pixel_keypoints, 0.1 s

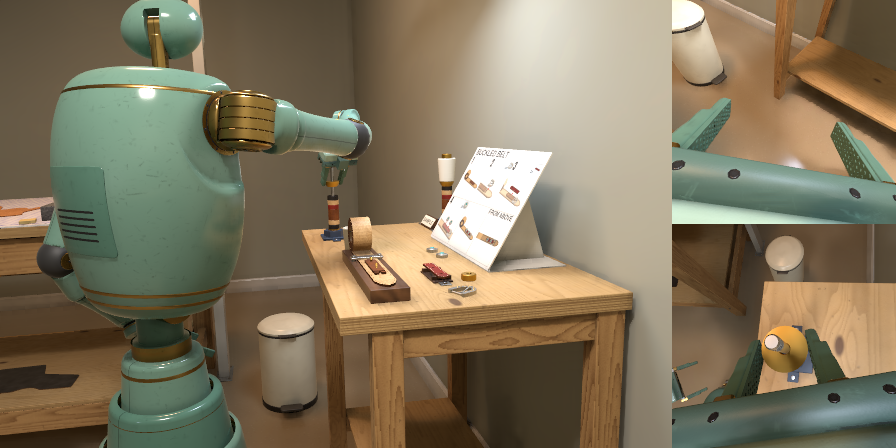R -12 -134 1691, -20 71 67, 91 -11 39, 46. L -389 348 1591, 67 41 62, 58 23 -78, 110. Base. Camera 1201, -4 -98 -17

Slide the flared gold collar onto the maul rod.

R503400502487447503504445501 L330660500 B500500500
